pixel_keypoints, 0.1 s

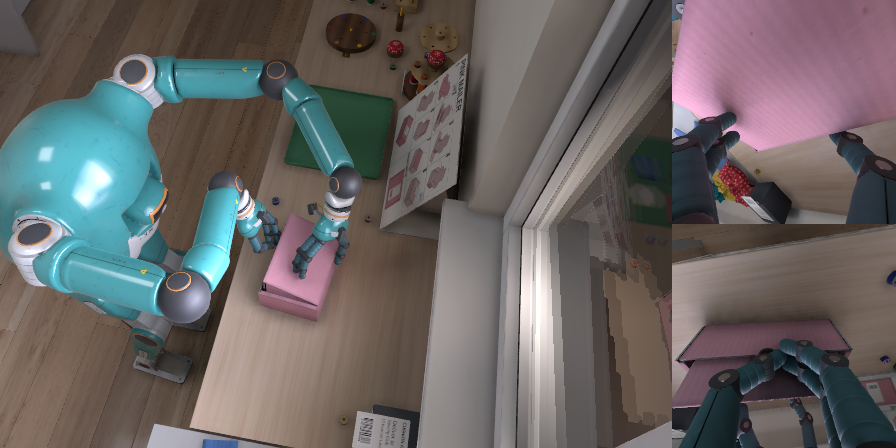R -158 44 1506, 33 52 79, 25 -85 46, 0, tips 0 -6 143, 12 3 147, -12 4 146. L -39 97 1477, -26 80 54, 76 -18 63, 101, tips 0 59 146, 12 -60 146, -12 -58 147. Base. Camera 2234, 3 -51 -86

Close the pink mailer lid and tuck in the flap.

R409483496429527496432516496t500498500i500501500m500501501 L489505499501552500461571512t500499499i500504501m500500500 B500500500
